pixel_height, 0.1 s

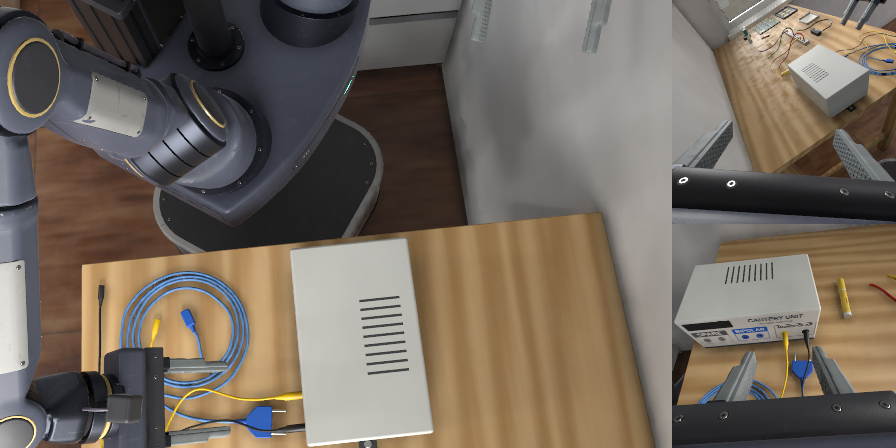R -137 779 24, 76 64 7, 10 0 -100, 60. L 208 622 392, -13 51 -85, -82 42 38, 110. Camera 922, 0 96 28, 100 0 0

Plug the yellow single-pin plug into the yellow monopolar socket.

done
